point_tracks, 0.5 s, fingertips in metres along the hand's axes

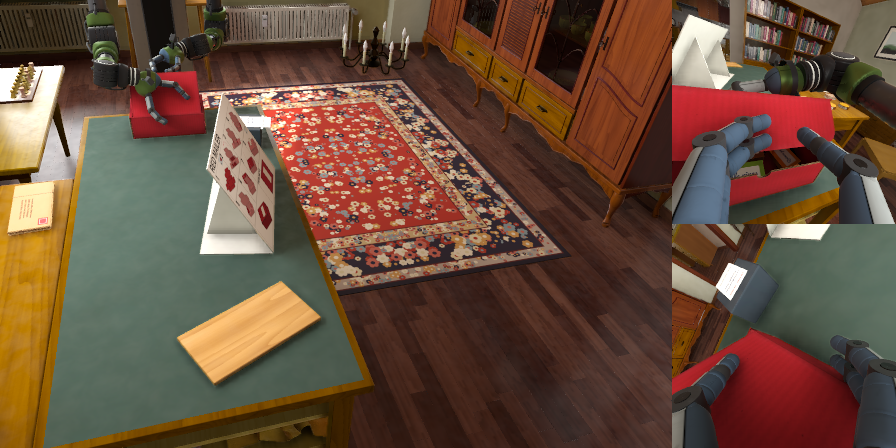R -553 -397 1827, 67 64 37, -59 77 -26, 100, tips 0 -59 146, 12 58 147, -12 59 147. L -623 -544 1906, -12 73 -68, -98 -21 -5, 27, tips 0 23 145, 12 -22 147, -12 -20 146. Base. Camera 942, 6 -79 -61
0: (145.2, 81.1, 1.782)
1: (184.9, 94.8, 1.843)
2: (161.6, 119.6, 1.812)
3 thumb: (0.000, -0.059, 0.146)
4 index: (0.012, 0.058, 0.147)
5 middle: (-0.012, 0.059, 0.147)
10: (171.7, 53.6, 1.987)
11: (154.1, 69.3, 1.905)
12: (167.2, 72.2, 1.907)
13 thumb: (0.000, 0.023, 0.145)
14 index: (0.012, -0.022, 0.147)
15 middle: (-0.012, -0.020, 0.146)
base: (0.000, 0.000, 0.000)

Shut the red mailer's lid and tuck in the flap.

0: (145.2, 81.2, 1.783)
1: (184.9, 94.8, 1.843)
2: (161.7, 119.6, 1.812)
5 middle: (-0.012, 0.058, 0.147)
10: (173.0, 62.7, 1.986)
11: (154.8, 76.5, 1.897)
12: (168.4, 79.7, 1.899)
15 middle: (-0.012, -0.024, 0.147)
